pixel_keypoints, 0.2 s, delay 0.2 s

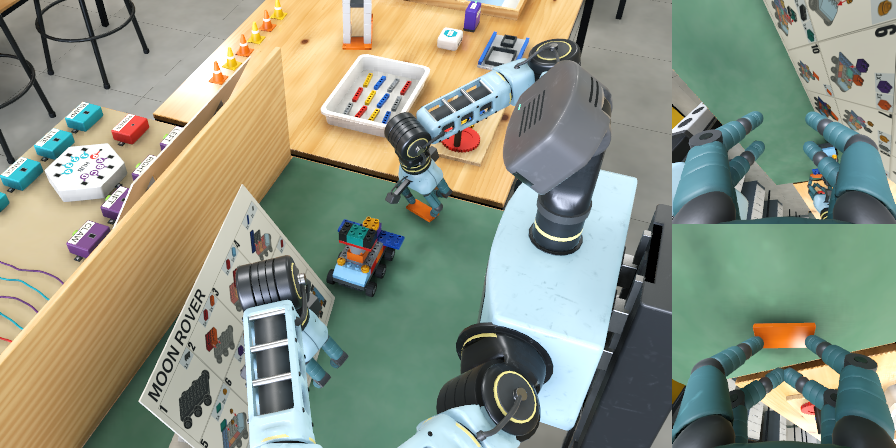R 191 -52 1515, 27 49 83, -71 -48 51, 42, tips 18 -29 131, 19 30 132, -19 5 125, -19 -6 125. L -36 195 1051, 20 54 82, -75 -46 48, 43, tips 19 30 131, 19 -29 131, -19 -30 131, -19 30 131. Base. Camera 1973, -3 -71 -71

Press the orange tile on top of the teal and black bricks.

R567395467589464461579442462t501527490i500460481m500487493r500513493 L454646500458681501491719499t500500500i500500500m500501500r500500500 B500500500
